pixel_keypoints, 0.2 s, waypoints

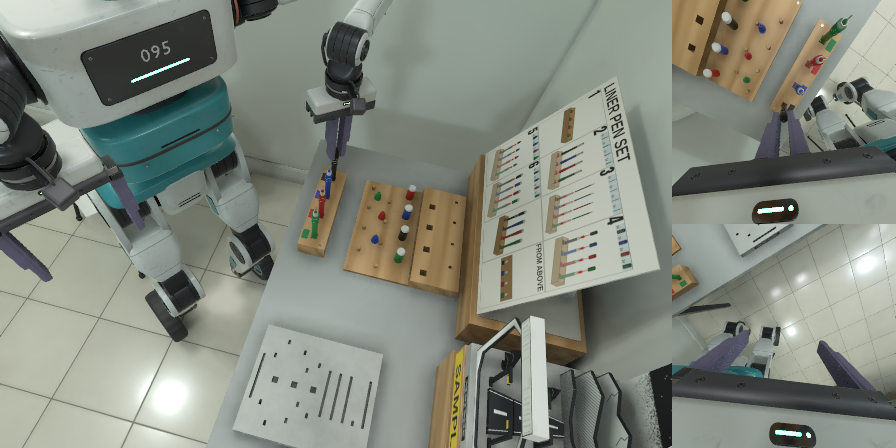R -358 30 618, -7 55 83, -75 52 -41, 128. L 0 -162 933, -7 56 83, -90 31 -29, 14. Base. Camera 817, 7 -55 -83

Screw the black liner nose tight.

R217454500 L503326500495391502503389497 B500500500
